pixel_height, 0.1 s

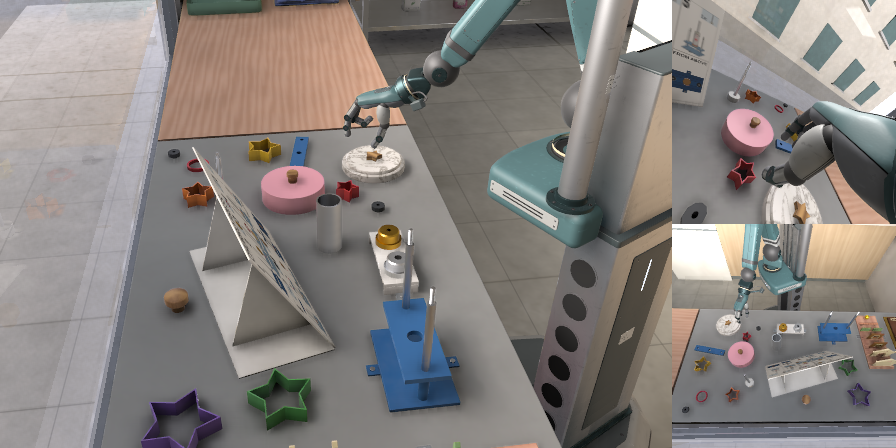R 52 715 1375, -28 96 -4, -90 -25 37, 32, tips 15 13 124, 15 78 125, 6 44 74. Base. Camera 873, 0 57 82, 100 1 0

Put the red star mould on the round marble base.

R349155113496500502486t501512498i502483497m500500497 B500500500
